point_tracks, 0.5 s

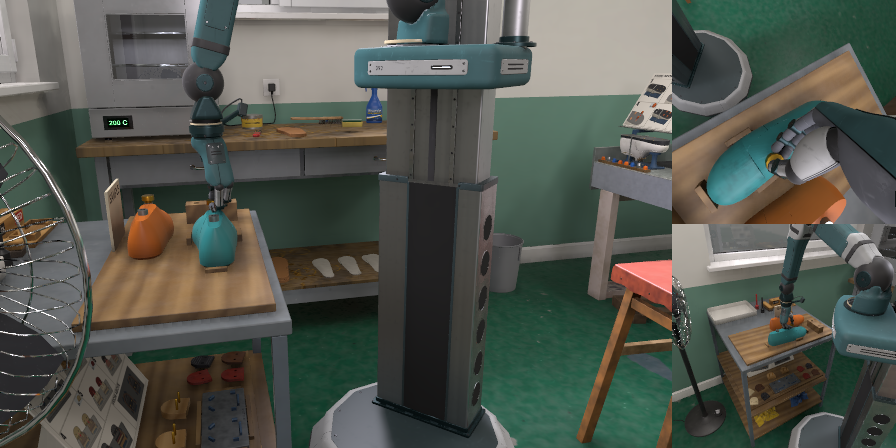R -248 -50 1106, -28 62 73, 39 77 -51, 9, tips 15 34 124, 23 57 125, 7 59 124. Base. Camera 369, -1 -96 -28
0: (221.5, 156.9, 1.018)
1: (212.1, 193.4, 1.113)
2: (216.1, 204.0, 1.099)
3: (0.015, 0.034, 0.124)
4: (0.023, 0.057, 0.125)
5: (0.007, 0.059, 0.124)
base: (0.000, 0.000, 0.000)

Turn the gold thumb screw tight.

0: (175.0, 158.3, 1.027)
1: (211.7, 196.3, 1.113)
2: (206.0, 203.5, 1.104)
3: (0.016, 0.041, 0.123)
4: (0.024, 0.057, 0.125)
5: (0.007, 0.059, 0.125)
